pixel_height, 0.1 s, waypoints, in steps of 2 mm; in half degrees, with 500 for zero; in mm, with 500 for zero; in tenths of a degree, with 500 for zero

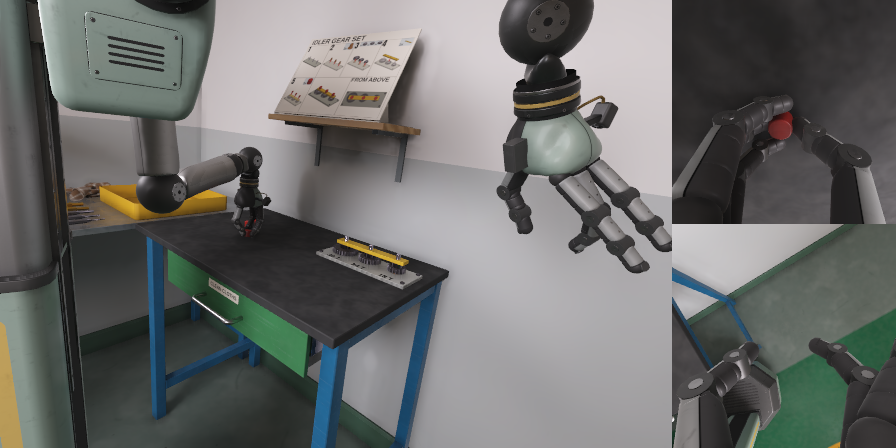R 274 87 409, 38 91 18, 42 1 -91, 50, tips 0 -35 145, 23 102 129, 0 33 147, -23 103 129. L -256 344 1096, 1 100 0, -65 1 -76, 18, tips 0 16 144, 23 -1 145, 0 -20 147, -23 -4 144. Base. Camera 1153, 3 25 97, 99 -11 0

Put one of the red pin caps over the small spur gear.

R549230533501499499501t500500500i500501500m500500500r500500500 L247228408500501500486t500495498i500500500m500510497r500501500 B500500500
